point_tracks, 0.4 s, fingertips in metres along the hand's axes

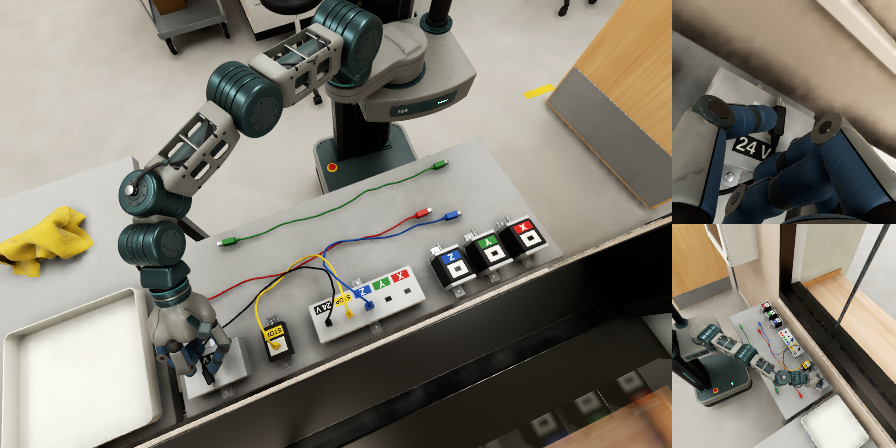R -257 270 590, 12 92 38, -99 14 -2, 22, tips 0 -22 158, -17 0 122, 0 20 158, 23 0 94. Base. Camera 717, -4 -38 -92
0: (180.1, 314.6, 0.544)
1: (210.9, 363.8, 0.590)
2: (188.5, 367.0, 0.590)
3 thumb: (0.000, -0.022, 0.158)
4 index: (-0.017, 0.000, 0.122)
5 middle: (0.000, 0.020, 0.158)
6 ring: (0.023, 0.000, 0.094)
base: (0.000, 0.000, 0.000)

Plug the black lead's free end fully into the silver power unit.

0: (184.4, 321.9, 0.556)
1: (214.3, 369.7, 0.602)
2: (192.2, 372.9, 0.601)
4 index: (-0.025, 0.000, 0.108)
6 ring: (0.023, 0.000, 0.098)
